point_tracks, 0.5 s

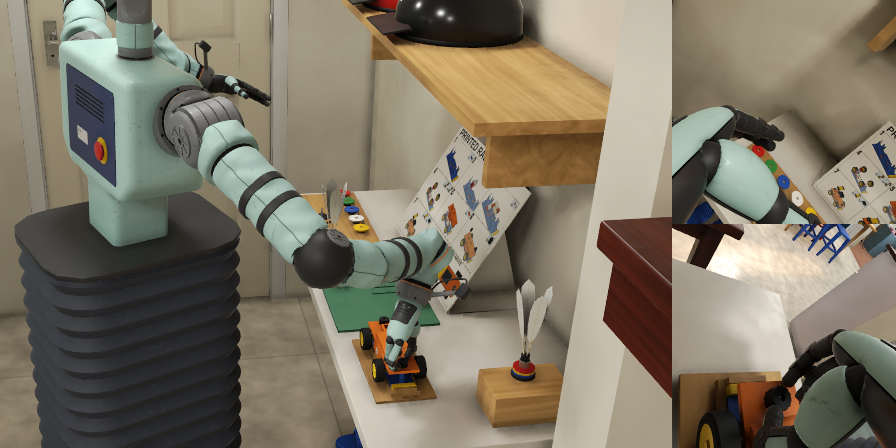R 116 248 1604, 1 88 47, -58 39 -72, 12, tips 14 22 90, 15 57 92, 6 36 62. L -190 -300 2160, 79 48 -37, -44 3 -90, 81, tips 13 10 103, 18 -89 104, 3 -89 105. Base. Camera 1747, 3 -91 -42
0: (402.6, 306.3, 1.547)
1: (405.5, 359.0, 1.615)
2: (396.0, 368.0, 1.592)
3: (0.014, 0.022, 0.090)
4: (0.015, 0.057, 0.092)
5: (0.006, 0.036, 0.062)
10: (217.4, 75.5, 2.205)
11: (243.8, 94.7, 2.115)
12: (265.7, 98.8, 2.206)
13: (0.013, 0.010, 0.103)
14: (0.018, -0.089, 0.104)
15: (0.003, -0.089, 0.105)
base: (0.000, 0.000, 0.000)

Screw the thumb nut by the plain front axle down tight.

0: (402.7, 306.4, 1.548)
1: (404.8, 359.8, 1.614)
2: (396.8, 367.3, 1.594)
3: (0.014, 0.023, 0.090)
4: (0.015, 0.050, 0.092)
10: (217.5, 75.5, 2.205)
11: (243.9, 94.8, 2.115)
12: (265.8, 98.9, 2.206)
